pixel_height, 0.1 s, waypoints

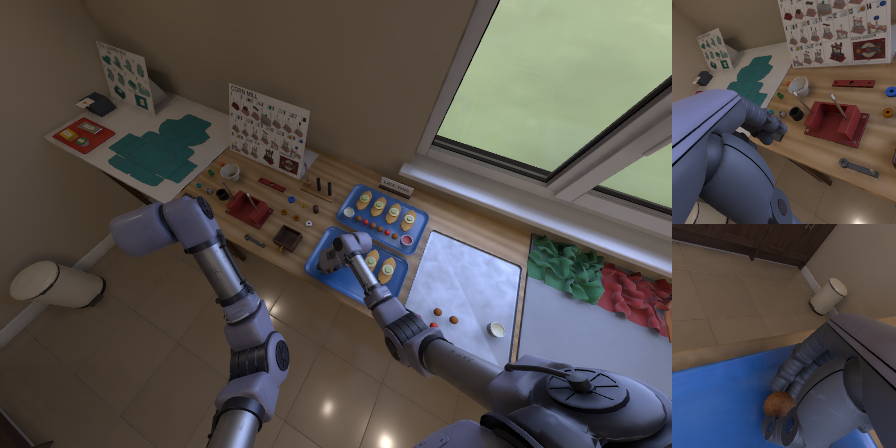R -24 885 274, 0 100 -1, -99 0 -17, 21, tips 15 27 124, 22 62 126, 5 63 125, -12 41 61, -27 38 55. L -340 523 270, 0 100 0, 42 0 -91, 96, tips 15 12 123, 26 -105 124, 5 -106 125, -16 -106 122, -40 -102 103. Base. Camera 913, 0 88 48, 100 0 0

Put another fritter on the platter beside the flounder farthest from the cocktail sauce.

R329269027501500500486t501506498i500498499m500498499r500500501l500500500 L206229390 B500500500
